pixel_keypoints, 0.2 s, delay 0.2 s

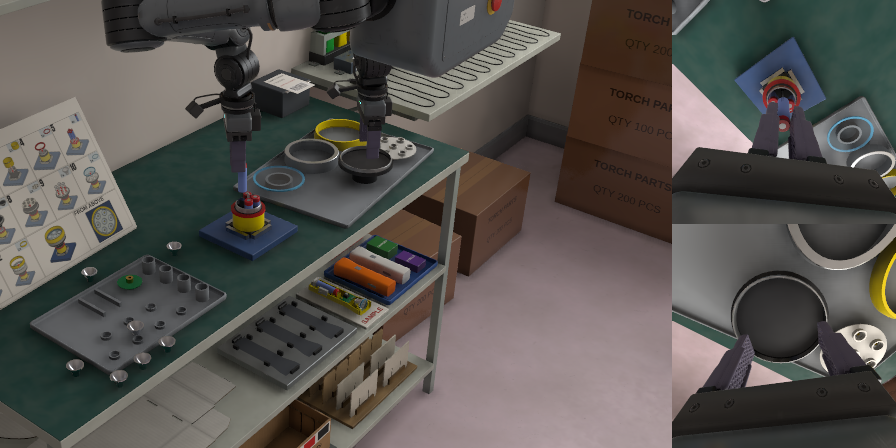R 77 -185 2278, -3 85 52, -16 -52 84, 78. L -201 -124 1995, -4 85 52, -18 -52 83, 17. Base. Camera 1125, 4 -85 -53

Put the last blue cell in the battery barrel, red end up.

R535310500 L400348507400421505401431508 B500500500
